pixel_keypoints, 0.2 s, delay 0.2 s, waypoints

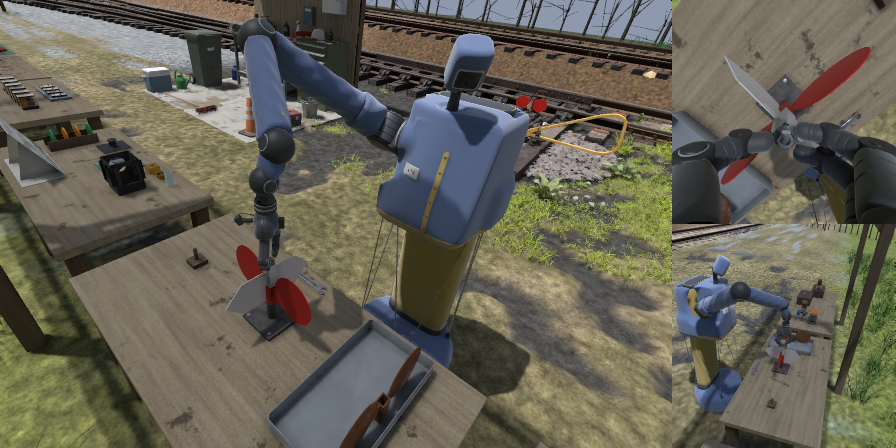R -201 107 1040, -7 82 57, 0 -57 82, 22, tips 0 -23 158, 15 22 160, -15 22 161. Base. Camera 945, 6 -82 -56

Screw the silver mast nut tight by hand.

R431503500438558503427545496t500499500i500501500m500500500 B500500500
